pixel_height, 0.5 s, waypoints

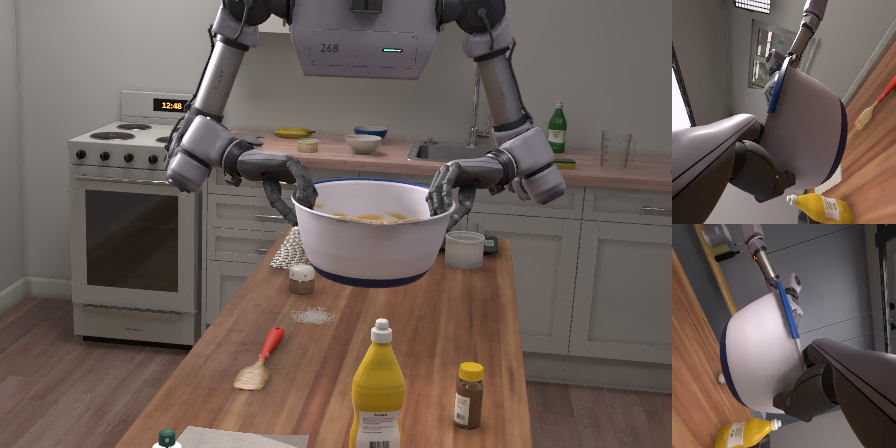R -48 395 1621, 34 72 -61, 92 -40 4, 0, tips 16 41 124, 21 53 125, 5 55 125, -12 60 122, -32 65 109. L 197 396 1632, -28 71 -64, 92 39 3, 0, tips 15 -39 124, 21 -51 124, 5 -52 125, -12 -56 121, -31 -60 109. Base. Camera 693, 1 24 97, 100 -4 0

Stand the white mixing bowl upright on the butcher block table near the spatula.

R294275193499500500501t504526488i499482491m500492496r499497499l496499500 L439279192499499501500t504472486i499510496m500512493r501508496l499502500 B500500500
